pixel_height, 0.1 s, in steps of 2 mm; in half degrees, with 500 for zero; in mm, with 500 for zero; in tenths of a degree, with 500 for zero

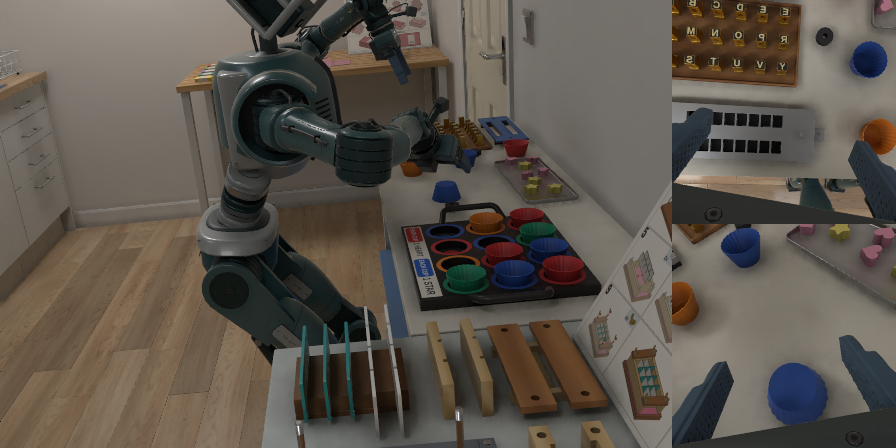R 188 470 1535, 38 61 69, 87 0 -49, 86. L 142 335 1911, 37 93 -6, -15 -1 -99, 110. Base. Camera 1403, -4 35 94, 100 10 0

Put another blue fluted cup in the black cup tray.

R445175456 L404074534 B500500500
